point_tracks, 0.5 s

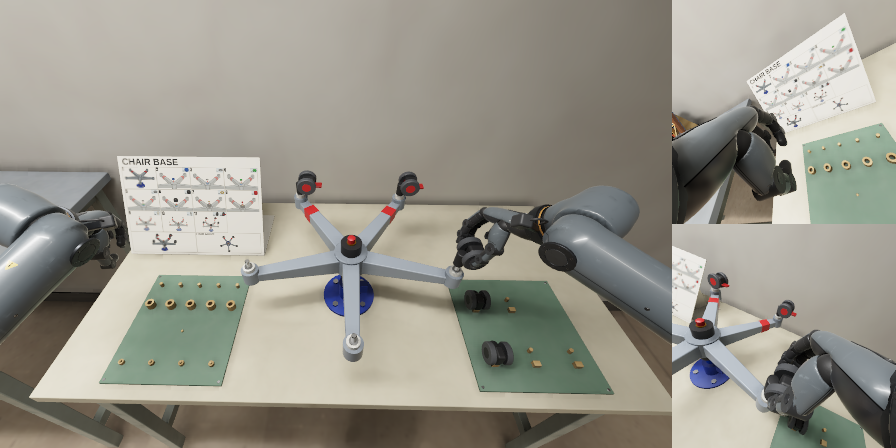R 271 51 606, -34 69 63, -2 -68 74, 42, tips 17 16 123, 26 75 125, 6 75 125, -14 43 56. L -439 60 603, 0 72 69, 34 65 -68, 10, tips 18 -28 108, 26 -65 109, 6 -43 75, -13 -41 67. Base. Head -10 43. Camera 716, 0 -73 -68
0: (512.3, 204.8, 0.531)
1: (475.1, 260.4, 0.583)
2: (464.4, 237.4, 0.629)
3: (0.017, 0.016, 0.123)
4: (0.026, 0.075, 0.125)
5: (0.006, 0.075, 0.125)
6: (-0.014, 0.043, 0.056)
10: (81.1, 207.4, 0.521)
11: (114.8, 258.4, 0.593)
12: (117.1, 247.6, 0.614)
13: (0.018, -0.028, 0.108)
14: (0.026, -0.065, 0.109)
15: (0.006, -0.043, 0.075)
16: (-0.013, -0.041, 0.067)
base: (0.000, 0.000, 0.000)
head: (-0.175, 0.751)

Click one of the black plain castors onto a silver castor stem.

0: (508.8, 211.5, 0.541)
1: (471.4, 262.7, 0.599)
2: (463.5, 245.1, 0.635)
3: (0.021, 0.054, 0.112)
4: (0.025, 0.057, 0.121)
5: (0.006, 0.056, 0.118)
6: (-0.013, 0.043, 0.056)
10: (81.1, 207.4, 0.521)
11: (114.7, 258.5, 0.593)
12: (117.0, 247.6, 0.614)
13: (0.018, -0.027, 0.108)
16: (-0.013, -0.041, 0.066)
